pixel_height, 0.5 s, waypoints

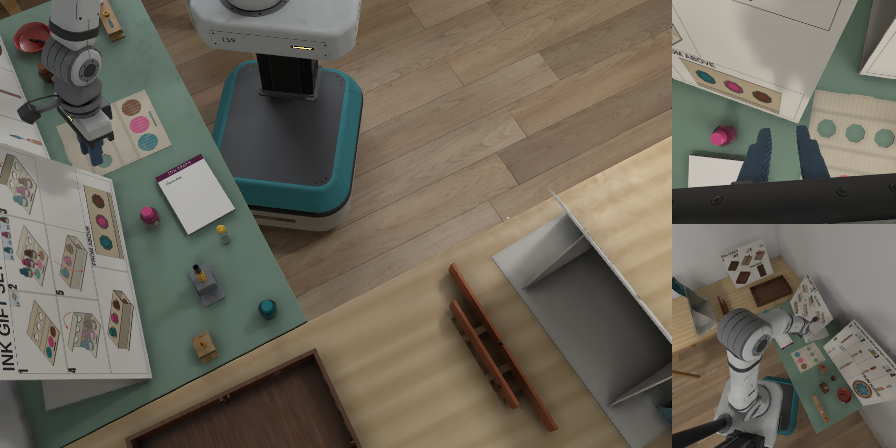R -453 1069 587, -16 96 -23, -66 7 75, 24. Base. Camera 1206, 0 92 38, 100 0 0

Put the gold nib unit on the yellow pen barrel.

R137236129504454505500 B500500500
